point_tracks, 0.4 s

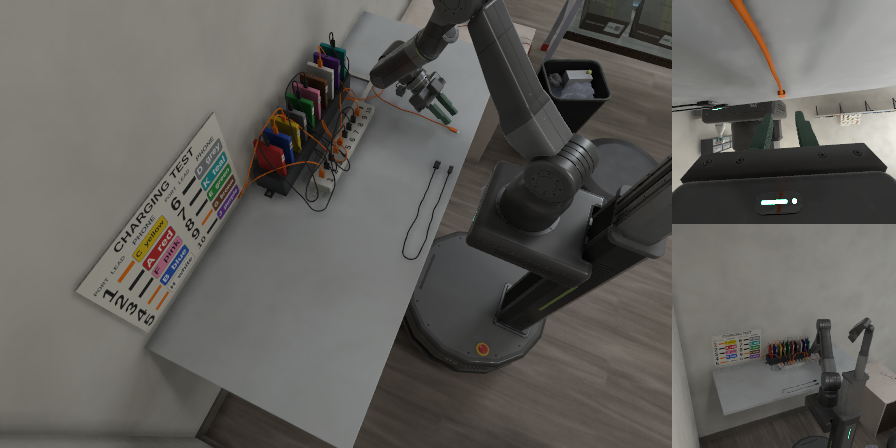R 330 -315 1221, 72 65 22, 55 -74 38, 32. Base. Camera 991, 0 -46 -89
0: (420.6, 84.7, 1.194)
1: (444.5, 120.5, 1.211)
2: (452.5, 109.1, 1.231)
base: (0.000, 0.000, 0.000)

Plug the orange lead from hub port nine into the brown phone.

0: (422.3, 91.9, 1.210)
1: (446.5, 126.1, 1.229)
2: (452.8, 117.0, 1.245)
